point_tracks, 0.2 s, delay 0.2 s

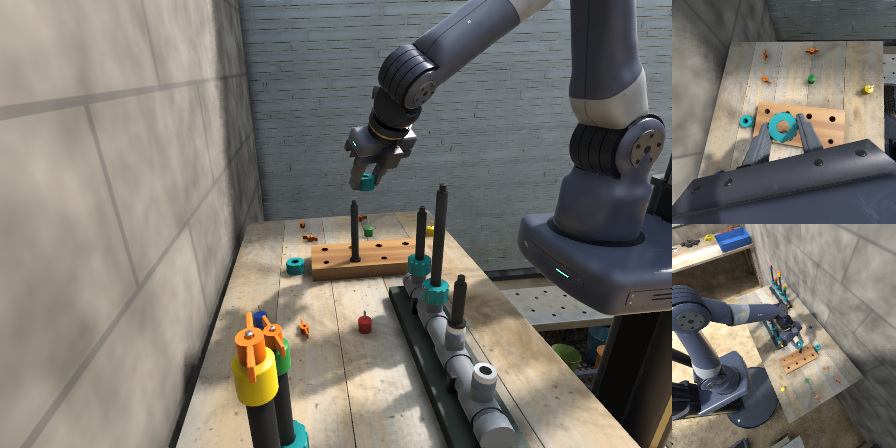R 56 -84 718, -22 57 79, 89 -21 41, 37. Base. Camera 401, -4 -92 -39
0: (384.5, 131.4, 0.624)
1: (351.2, 181.8, 0.707)
2: (376.6, 176.9, 0.730)
base: (0.000, 0.000, 0.000)

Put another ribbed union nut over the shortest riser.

0: (425.9, 106.4, 0.529)
1: (377.3, 171.8, 0.594)
2: (394.4, 165.2, 0.626)
